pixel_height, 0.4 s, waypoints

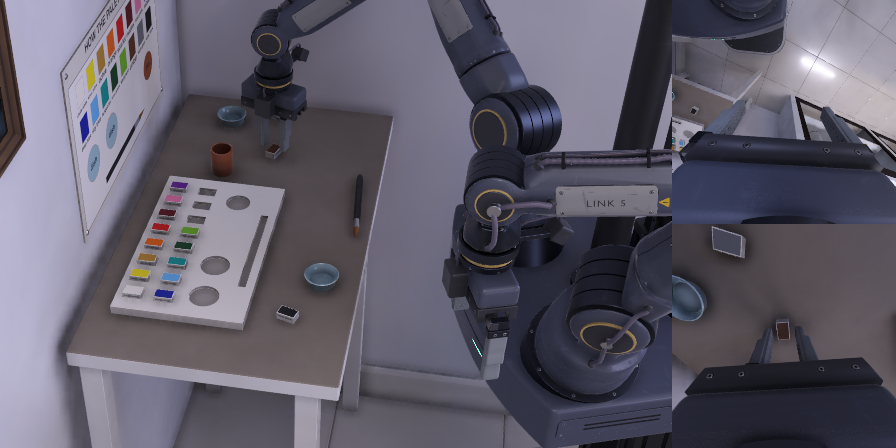R -78 1178 1718, 0 100 -1, 89 -1 -45, 32. L 197 939 971, 0 100 0, 20 0 -98, 110. Base. Camera 1209, 2 62 78, 100 -3 0

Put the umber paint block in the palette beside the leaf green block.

R273145019500502500468 L474333270 B500500500
